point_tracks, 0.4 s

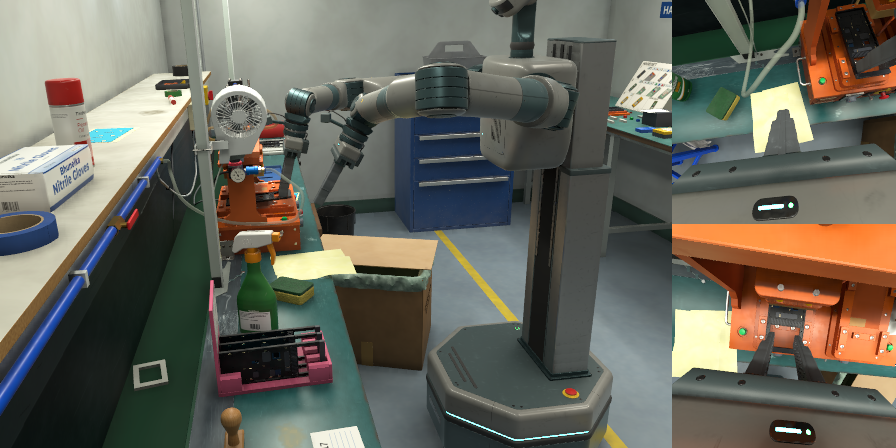R -153 -96 1751, -21 93 31, -11 -34 93, 35. L -42 -63 1568, -47 85 24, -12 -33 94, 0. Base. Camera 632, -3 -94 -33
0: (290.0, 149.8, 1.714)
1: (282.5, 192.6, 1.725)
2: (282.0, 187.1, 1.777)
10: (340.4, 158.2, 1.539)
11: (318.3, 197.6, 1.578)
12: (319.0, 199.9, 1.559)
base: (0.000, 0.000, 0.000)

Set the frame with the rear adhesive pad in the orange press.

0: (286.5, 151.3, 1.714)
1: (279.6, 194.5, 1.723)
2: (279.1, 188.3, 1.781)
10: (340.4, 158.1, 1.539)
11: (318.3, 197.6, 1.578)
12: (319.0, 199.8, 1.559)
